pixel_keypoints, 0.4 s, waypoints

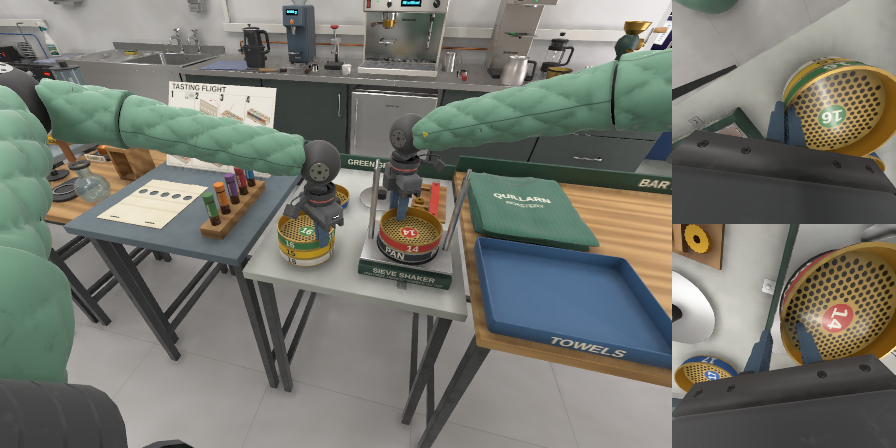R 162 -33 779, -1 80 60, 28 58 -77, 34. L -34 42 716, 0 79 61, -59 -50 64, 3. Camera 553, 0 -79 -61

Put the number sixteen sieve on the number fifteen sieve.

R566395478554452480563467479 L478443473478506472482512478
